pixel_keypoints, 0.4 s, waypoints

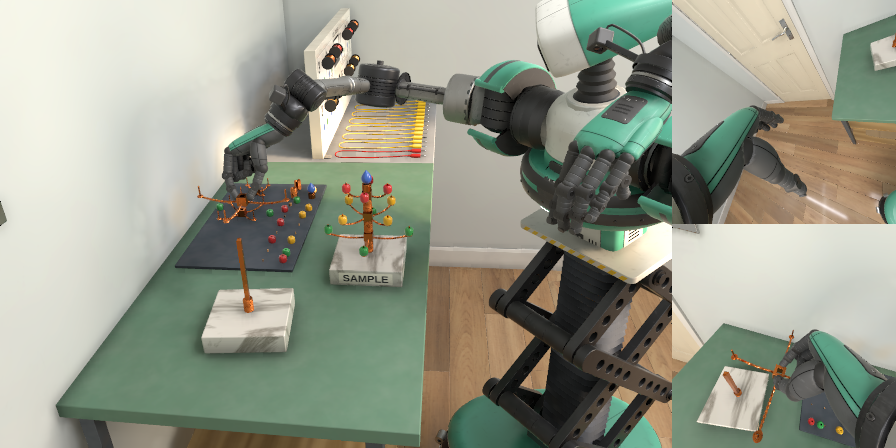R -172 -57 1149, -5 100 4, -97 -6 22, 5, tips 15 33 123, 15 62 125, 7 45 63, -10 43 56, -22 41 51. L 311 -25 751, 6 88 47, 86 -29 43, 96, tips 15 12 123, 21 -106 124, 4 -106 125, -13 -107 122, -28 -104 102. Base. Camera 1537, -6 -88 -47

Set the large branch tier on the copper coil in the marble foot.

R411383443418484442408485439t501515495i503485495m500500500r500500500l500500500 L767326499 B500500500
